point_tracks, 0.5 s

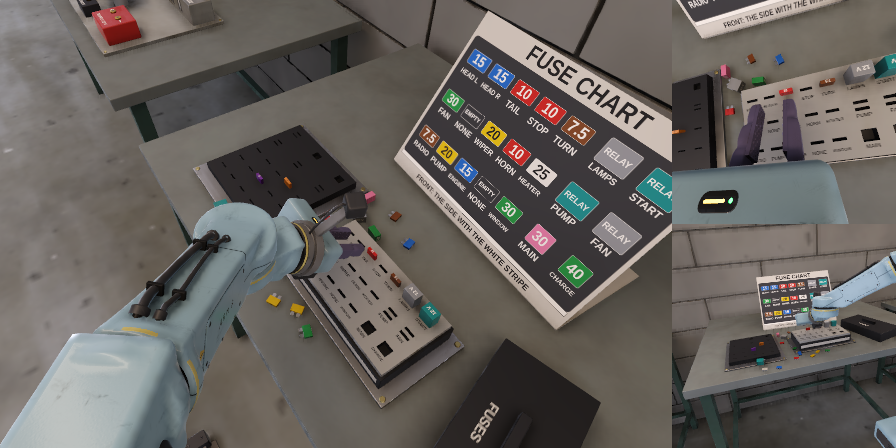R 24 33 610, 68 3 73, 53 67 -52, 23. Base. Camera 585, 2 -63 -78
0: (287.3, 247.2, 0.522)
1: (343.7, 235.8, 0.621)
2: (360.4, 257.0, 0.599)
base: (0.000, 0.000, 0.000)

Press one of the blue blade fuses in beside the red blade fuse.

0: (254.6, 184.5, 0.521)
1: (289.0, 219.8, 0.632)
2: (298.9, 241.7, 0.607)
